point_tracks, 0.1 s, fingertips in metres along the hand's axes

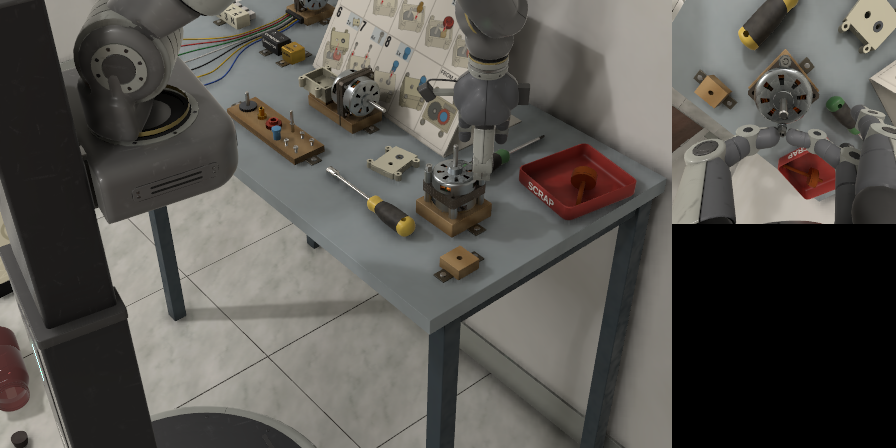R 235 -94 1616, 4 78 62, 13 -62 77, 7, tips 0 -18 158, 30 96 176, 0 12 160, -30 95 176. Camera 1046, -4 -78 -62
0: (484.8, 100.8, 1.541)
1: (480.7, 169.3, 1.606)
2: (481.0, 159.7, 1.626)
3 thumb: (0.000, -0.018, 0.158)
4 index: (0.030, 0.096, 0.176)
5 middle: (0.000, 0.012, 0.160)
6 ring: (-0.030, 0.095, 0.176)

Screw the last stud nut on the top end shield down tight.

0: (484.3, 101.0, 1.541)
1: (484.1, 169.3, 1.605)
2: (476.7, 160.2, 1.626)
3 thumb: (0.000, -0.017, 0.158)
4 index: (0.030, 0.111, 0.168)
5 middle: (0.000, 0.014, 0.160)
6 ring: (-0.030, 0.111, 0.167)
